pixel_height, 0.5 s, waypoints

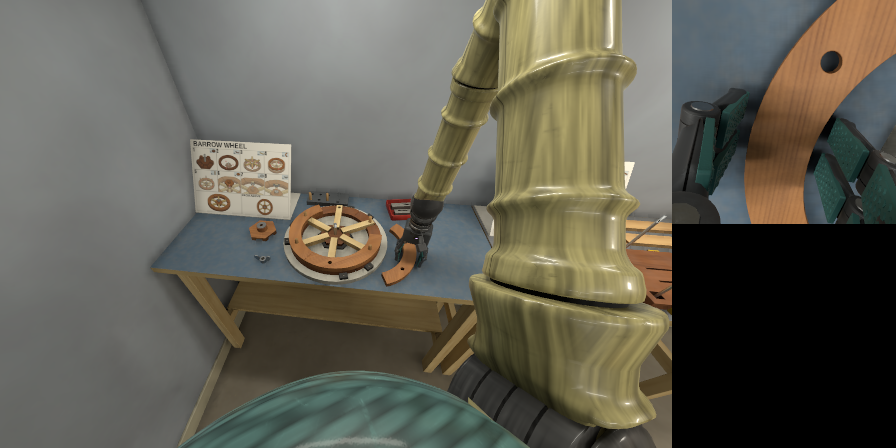R 256 641 525, 0 100 0, -92 0 38, 64. Base. Head -24 43. Camera 645, 0 68 73, 100 0 0

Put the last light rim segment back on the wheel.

R408255003500500500460 B500500500
